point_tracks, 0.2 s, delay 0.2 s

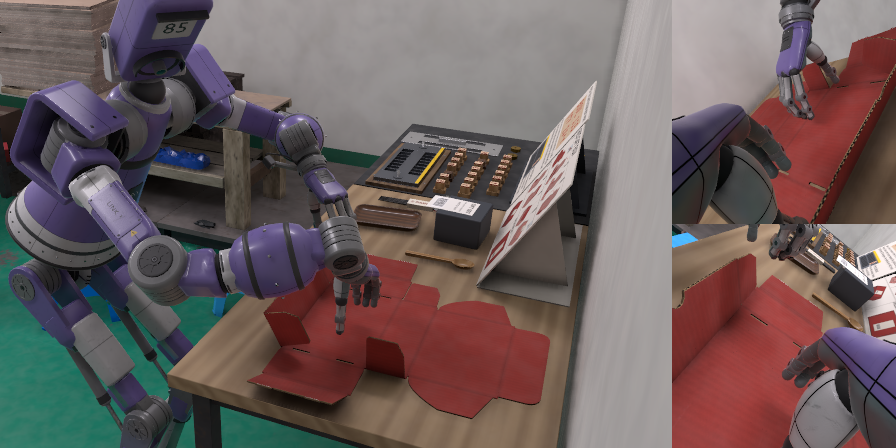R 27 164 1313, -4 90 43, 38 -39 84, 88, tips 15 -5 124, 21 98 126, 4 98 125, -12 98 122. L -15 22 1498, 11 97 24, -55 -14 82, 47, tips 15 -16 125, 21 -78 126, 4 -79 126, -12 -78 122. Base. Camera 764, 4 -90 -43
0: (352.7, 254.4, 1.262)
1: (338.7, 326.5, 1.268)
2: (360.1, 297.8, 1.359)
3: (0.015, -0.005, 0.124)
4: (0.021, 0.098, 0.126)
5: (0.004, 0.098, 0.125)
6: (-0.012, 0.098, 0.122)
10: (321.6, 177.6, 1.469)
11: (319.4, 230.9, 1.525)
12: (336.7, 235.8, 1.471)
13: (0.015, -0.016, 0.125)
14: (0.021, -0.078, 0.126)
15: (0.004, -0.079, 0.126)
16: (-0.012, -0.078, 0.122)
base: (0.000, 0.000, 0.000)

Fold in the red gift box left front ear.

0: (352.3, 268.7, 1.275)
1: (338.5, 339.9, 1.281)
2: (359.6, 310.7, 1.372)
6: (-0.012, 0.099, 0.122)
10: (326.0, 205.8, 1.495)
11: (325.1, 257.7, 1.547)
12: (339.1, 262.4, 1.503)
13: (0.015, -0.026, 0.123)
14: (0.021, -0.071, 0.125)
15: (0.004, -0.074, 0.125)
16: (-0.012, -0.075, 0.122)
